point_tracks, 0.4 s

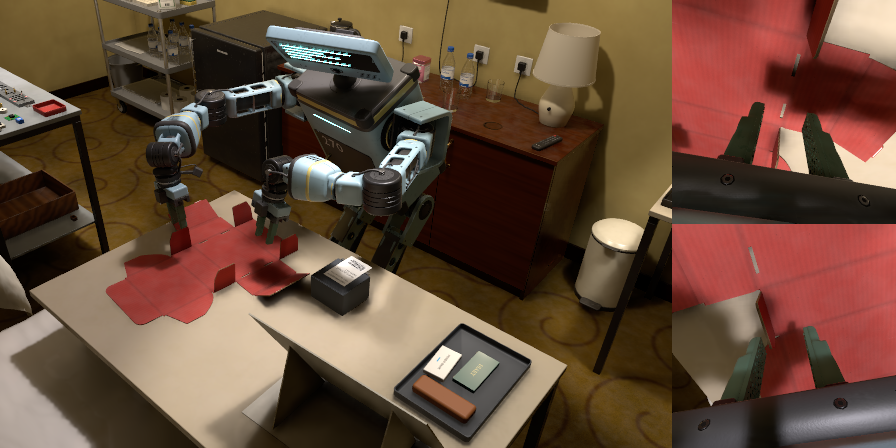R -454 -8 1781, 9 87 48, 67 30 -68, 38. L -202 33 1743, -24 86 45, 68 48 -56, 38. Base. Camera 1109, 3 -83 -56
0: (168.9, 182.7, 1.724)
1: (173.1, 217.4, 1.801)
2: (182.9, 223.3, 1.762)
10: (271.7, 197.5, 1.689)
11: (269.8, 239.8, 1.727)
12: (257.2, 229.7, 1.759)
base: (0.000, 0.000, 0.000)

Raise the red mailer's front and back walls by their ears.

0: (164.8, 187.3, 1.717)
1: (168.6, 217.9, 1.806)
2: (178.7, 226.1, 1.770)
10: (299.9, 188.2, 1.756)
11: (295.9, 230.7, 1.777)
12: (282.5, 221.7, 1.813)
